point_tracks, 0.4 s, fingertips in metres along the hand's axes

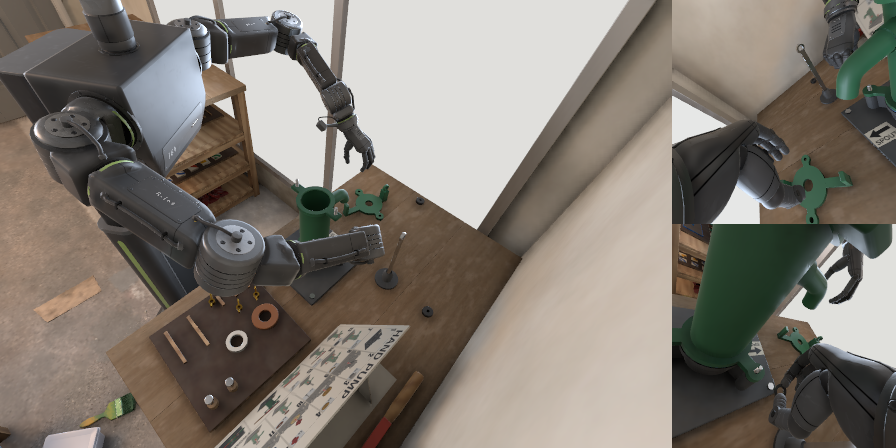R 47 76 880, -8 64 77, 10 -76 64, 4, tips 14 26 91, 15 47 92, 6 38 54, -8 35 48, -18 35 44. L 60 -183 986, -8 63 77, -83 -47 30, 41, tips 13 -12 104, 18 -66 105, 4 -66 105, -11 -67 102, -23 -69 92. Base. Camera 839, 7 -63 -77
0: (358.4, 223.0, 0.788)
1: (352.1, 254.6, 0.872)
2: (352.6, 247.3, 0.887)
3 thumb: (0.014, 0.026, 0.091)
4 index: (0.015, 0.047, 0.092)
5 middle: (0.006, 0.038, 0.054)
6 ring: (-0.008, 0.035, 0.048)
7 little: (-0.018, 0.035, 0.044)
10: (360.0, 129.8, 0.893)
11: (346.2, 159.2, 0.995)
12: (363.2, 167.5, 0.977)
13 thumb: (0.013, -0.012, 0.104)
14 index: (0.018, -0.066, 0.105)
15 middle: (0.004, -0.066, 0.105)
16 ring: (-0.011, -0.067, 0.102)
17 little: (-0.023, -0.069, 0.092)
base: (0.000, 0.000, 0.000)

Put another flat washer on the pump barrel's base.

0: (344.8, 218.0, 0.829)
1: (340.5, 248.0, 0.915)
2: (340.7, 242.2, 0.928)
3 thumb: (0.015, 0.031, 0.089)
4 index: (0.016, 0.044, 0.091)
5 middle: (0.006, 0.037, 0.054)
6 ring: (-0.009, 0.035, 0.049)
10: (359.6, 129.6, 0.893)
11: (345.8, 159.1, 0.995)
12: (363.0, 167.4, 0.976)
17 little: (-0.023, -0.069, 0.091)
